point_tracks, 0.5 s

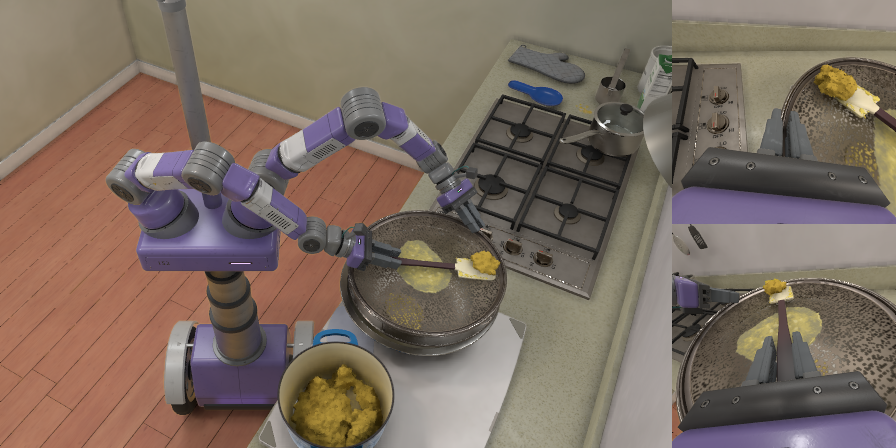R 149 87 1592, 93 27 24, -4 75 -66, 25. L 379 5 1694, 56 83 2, -73 51 -45, 11. Camera 1462, 0 -67 -74
0: (350.1, 245.1, 1.563)
1: (393.8, 250.5, 1.607)
2: (394.1, 264.5, 1.577)
10: (451.1, 188.0, 1.692)
11: (472.0, 227.9, 1.687)
12: (479.3, 222.0, 1.702)

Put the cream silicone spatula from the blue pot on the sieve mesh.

0: (349.7, 250.7, 1.579)
1: (393.3, 259.3, 1.613)
2: (393.4, 265.5, 1.600)
10: (451.1, 187.8, 1.692)
11: (472.1, 227.6, 1.688)
12: (478.9, 222.2, 1.701)
